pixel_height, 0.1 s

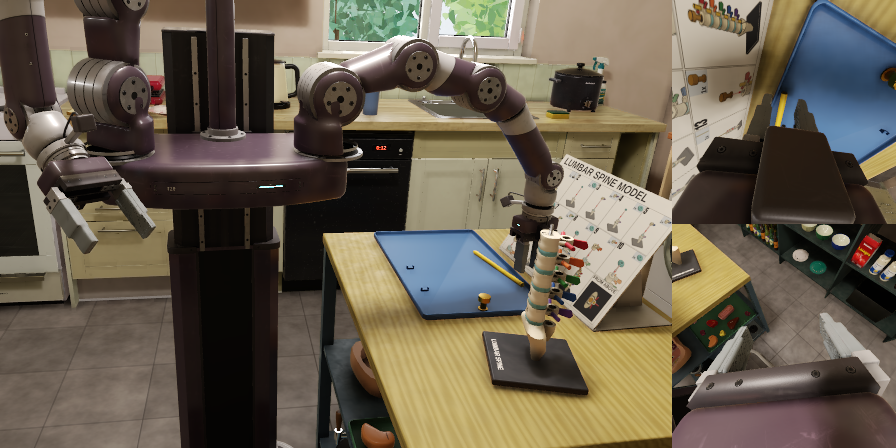R -294 324 757, 65 62 -44, -47 -13 -87, 94. L 474 565 1231, 0 100 0, -93 0 -37, 34. Base. Camera 627, 2 36 93, 100 -4 0

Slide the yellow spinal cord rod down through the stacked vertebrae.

R117233303 L526265060 B500500500
